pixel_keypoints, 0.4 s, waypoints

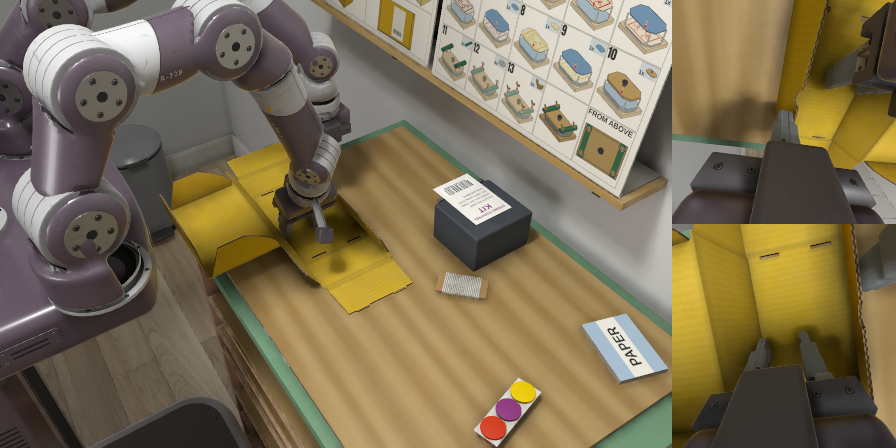R -67 -1 1186, -16 43 89, 86 -38 35, 43. L -23 -104 1226, 3 76 65, -86 35 -36, 0. Base. Camera 814, -6 -74 -67

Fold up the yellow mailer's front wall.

R469456505445515504478493505 L487313491490400495499394494 B500500500
